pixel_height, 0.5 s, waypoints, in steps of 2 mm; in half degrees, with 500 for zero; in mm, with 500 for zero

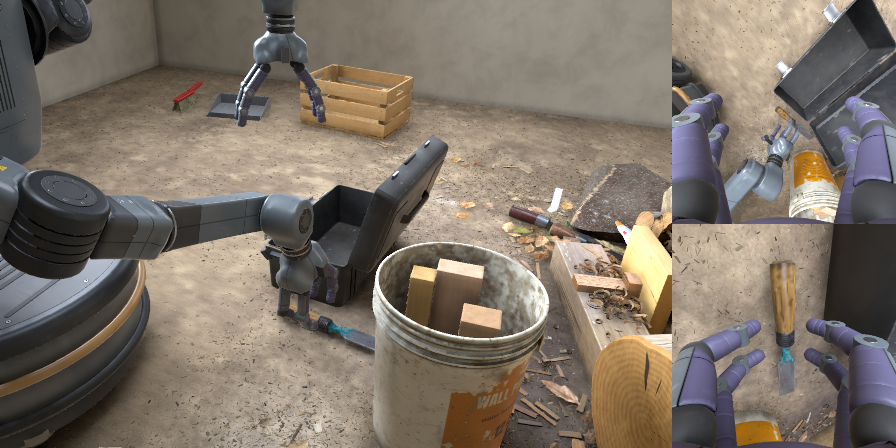R -18 743 999, 18 95 25, 45 -31 84, 56, tips 22 -38 176, 22 38 175, -22 38 176, -22 -38 176. L -105 390 1223, 0 100 0, 96 0 28, 151, tips 22 88 176, 22 -88 176, -22 -88 176, -22 88 176. Camera 814, 2 47 88, 100 -4 0

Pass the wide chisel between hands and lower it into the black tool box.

R316318015500498499492t500504500i500496500m500496500r500505500 L279114212
